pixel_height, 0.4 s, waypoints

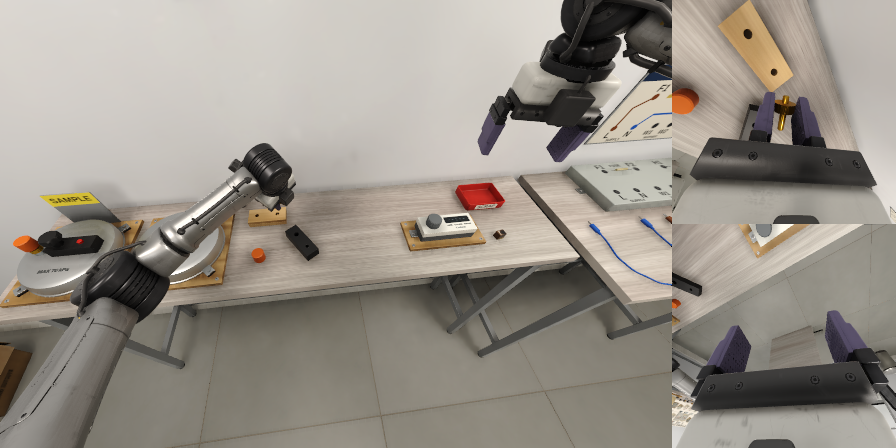R 284 222 333, 0 100 0, 99 0 -16, 94. L -155 483 470, -10 92 38, 59 -26 77, 24. Base. Camera 590, 0 78 62, 100 0 0

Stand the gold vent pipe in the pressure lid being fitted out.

R521144368 L234207116508468451494 B500500500
